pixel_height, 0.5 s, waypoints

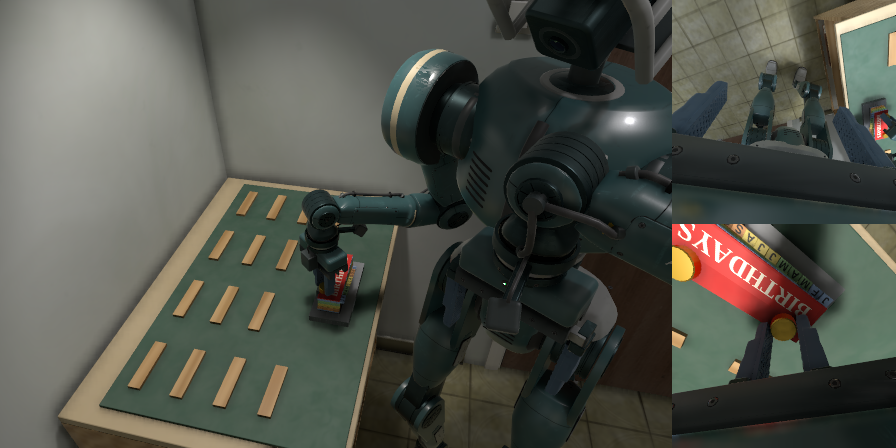R -37 777 736, 1 100 0, 59 0 -81, 27. L 167 424 312, 0 100 0, -71 0 70, 110. Base. Camera 862, -1 64 77, 100 2 0

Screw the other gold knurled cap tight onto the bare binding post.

R324284084499413499508 L500344438 B500500500
